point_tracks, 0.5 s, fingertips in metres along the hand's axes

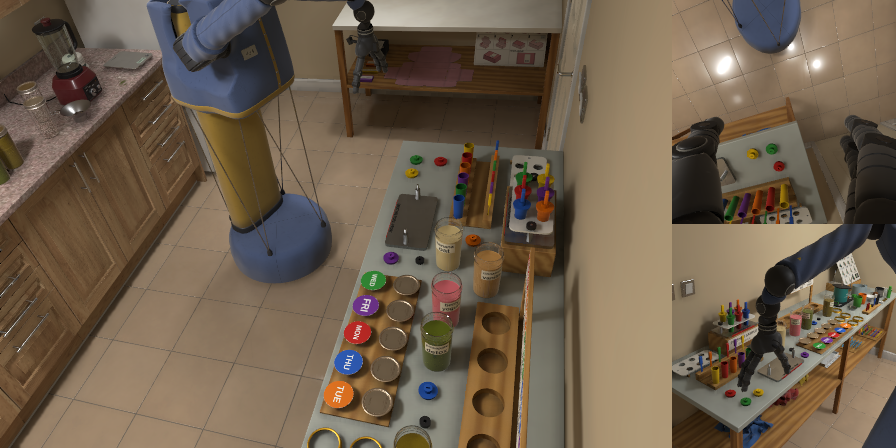R 130 -574 2217, 11 73 68, 60 -59 54, 152, tips 0 -92 177, 15 90 178, -15 90 178. Base. Camera 1397, -11 -73 -68
0: (365.9, 47.9, 2.135)
1: (355.5, 86.8, 2.170)
2: (380.4, 66.7, 2.263)
3 thumb: (0.000, -0.092, 0.177)
4 index: (0.015, 0.090, 0.178)
5 middle: (-0.015, 0.090, 0.178)
base: (0.000, 0.000, 0.000)

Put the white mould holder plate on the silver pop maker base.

0: (365.9, 47.8, 2.135)
1: (355.4, 86.7, 2.170)
2: (380.4, 66.7, 2.263)
base: (0.086, -0.034, 0.023)
